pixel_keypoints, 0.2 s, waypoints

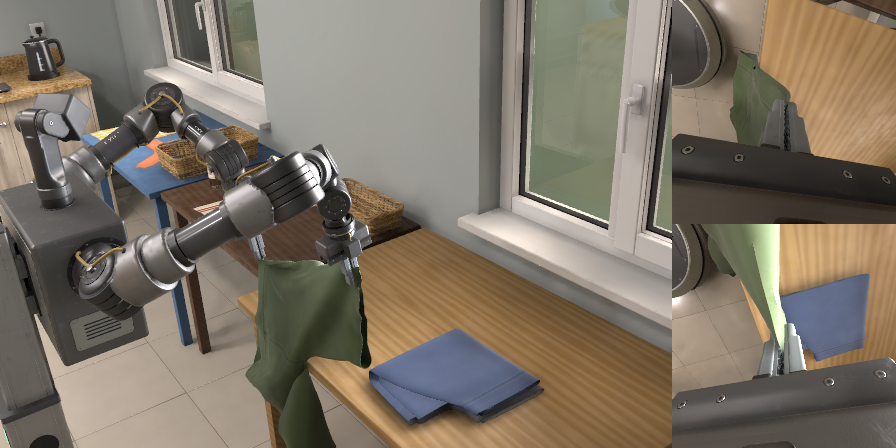R 36 119 1617, 21 84 50, 81 -44 39, 3. L -205 79 1949, 19 86 48, 82 -41 41, 3. Base. Camera 1836, -8 -90 -43

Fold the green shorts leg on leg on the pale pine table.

R511508512519577513529567514 L416482507432535508427540510 B500500500
